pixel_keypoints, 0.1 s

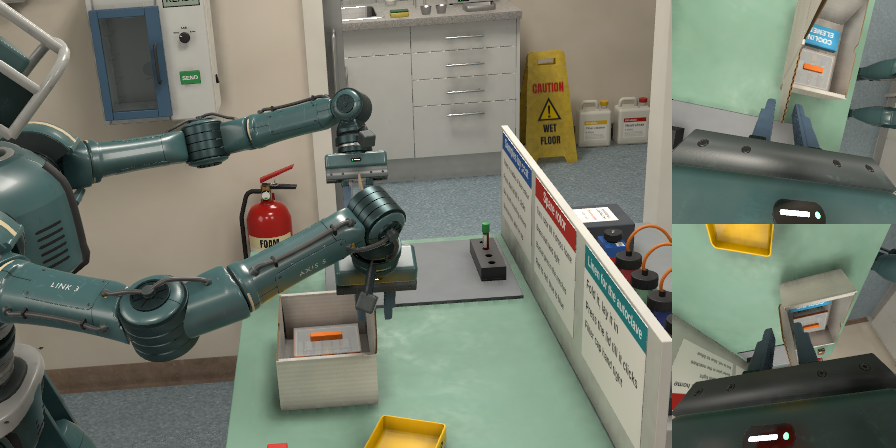R 56 126 1357, 2 65 76, -100 7 -3, 27. L 43 -7 1676, 7 99 -10, -100 7 -1, 25. Base. Camera 1716, -7 -93 -37

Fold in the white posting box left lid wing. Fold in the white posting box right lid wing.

R538550500544626500530628500 L518395500517493500528493500 B500500500
